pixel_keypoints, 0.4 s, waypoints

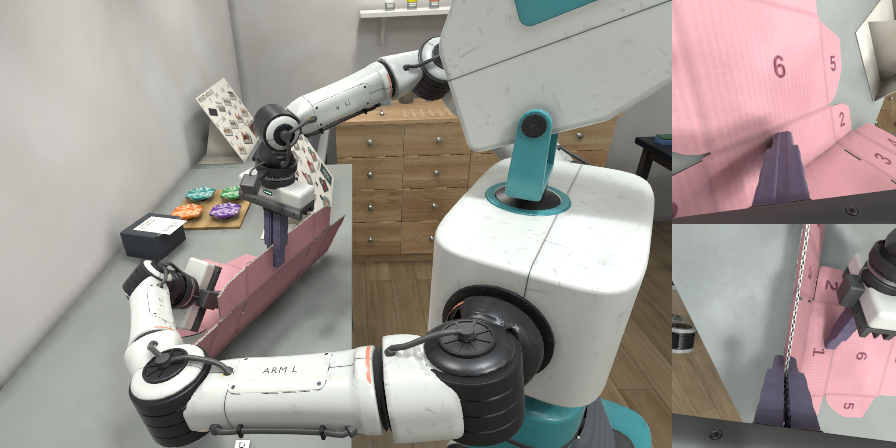R -114 65 837, -8 84 53, -87 -32 38, 3. L -218 176 964, 37 30 88, 31 -93 18, 0. Base. Camera 625, -4 -88 -48

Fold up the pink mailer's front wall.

R434459511430536523424530520 L381608508419617502415630503 B500500500
